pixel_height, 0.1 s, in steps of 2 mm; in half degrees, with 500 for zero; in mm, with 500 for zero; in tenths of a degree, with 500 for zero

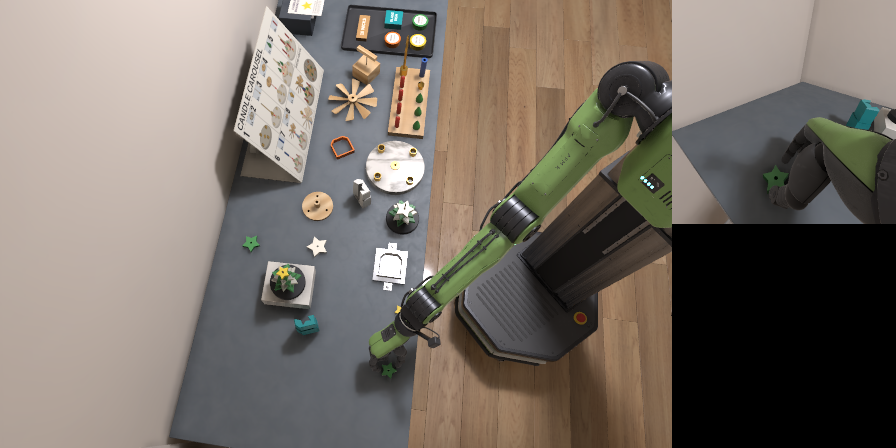R 79 1332 137, 10 90 -44, -98 0 -21, 22, tips 15 21 124, 15 72 125, 7 43 74, -10 41 66. Base. Camera 2164, -4 93 37, 100 4 0

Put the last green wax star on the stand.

R387365409500500500496t500503500i500497500m500500500r500499500 B500500500
